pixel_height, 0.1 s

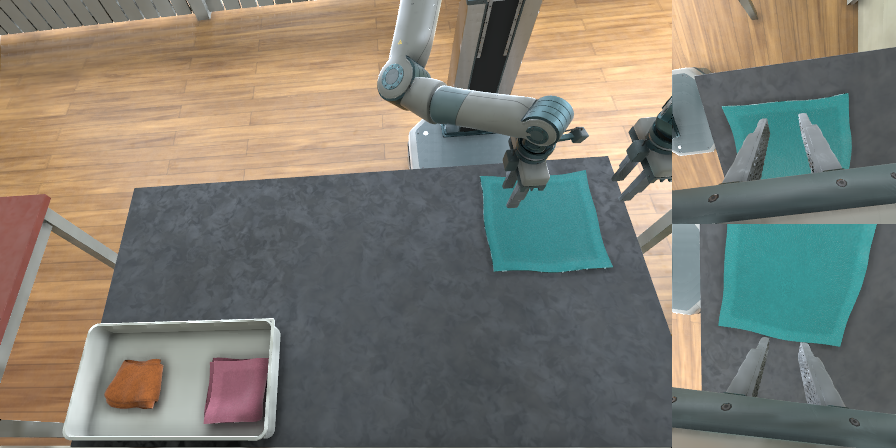R 306 904 515, 0 100 0, 1 0 -100, 42. L 554 906 518, 1 100 0, 1 0 -100, 42. Base. Camera 1056, -11 89 45, 99 12 0

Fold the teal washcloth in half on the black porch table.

R503200111500506500508 L611197110500507500508
